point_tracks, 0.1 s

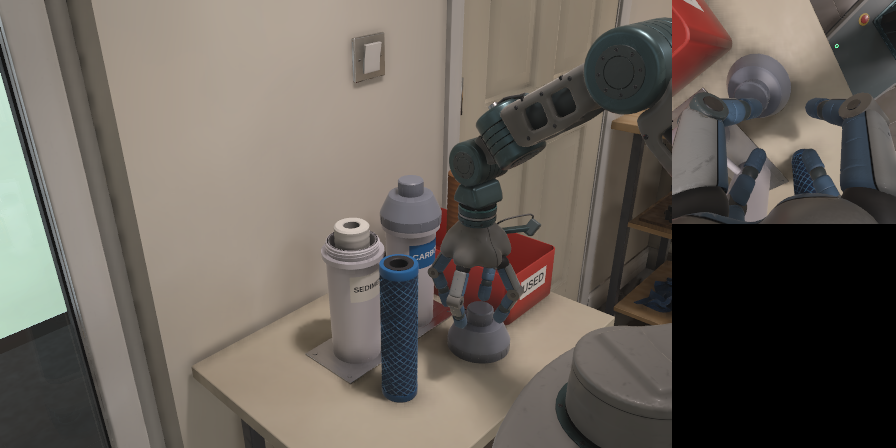R 233 138 1065, 5 90 43, -58 38 -72, 74, tips 0 -46 157, 46 0 158, 0 46 157, -46 0 158. Camera 716, -5 -90 -43
0: (474.9, 241.1, 1.013)
1: (483.0, 291.4, 1.098)
2: (459.9, 317.3, 1.031)
3: (0.000, -0.046, 0.157)
4: (0.046, 0.000, 0.158)
5: (0.000, 0.046, 0.157)
6: (-0.046, 0.000, 0.158)

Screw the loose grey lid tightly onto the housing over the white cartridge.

0: (476.7, 241.1, 1.027)
1: (481.3, 291.4, 1.111)
2: (465.4, 315.6, 1.046)
3: (0.000, -0.041, 0.157)
4: (0.040, 0.000, 0.158)
5: (0.000, 0.041, 0.157)
6: (-0.040, 0.000, 0.158)
